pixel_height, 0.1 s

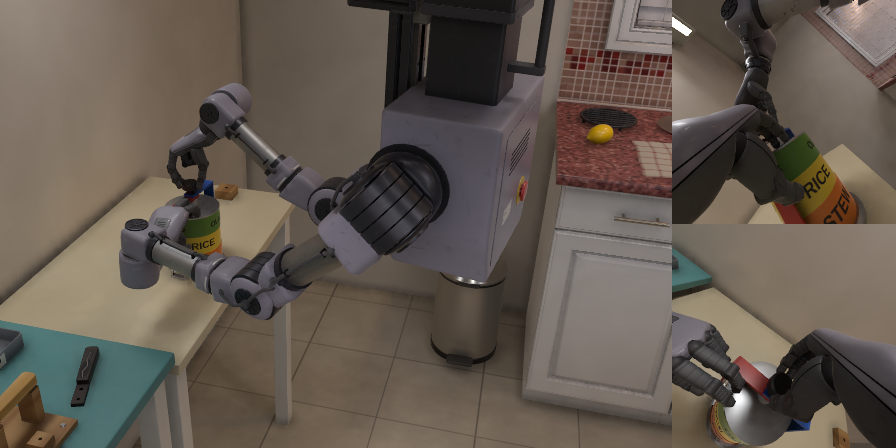R -318 722 1519, 0 100 -1, -97 0 26, 28, tips 15 25 124, 22 68 126, 5 68 125, -11 40 59, -27 38 53. L -309 800 1441, 17 60 78, -12 80 -58, 61, tips 14 -9 125, 24 -85 126, 5 -84 125, -11 -40 66, -27 -37 60. Base. Camera 932, 1 48 88, 100 -2 0

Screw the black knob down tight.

R188182210501557500485t503521494i499488497m500491497r500501498l500501498 L190230129499500500497t500500500i500500500m500506500r500500499l500500500 B500500500
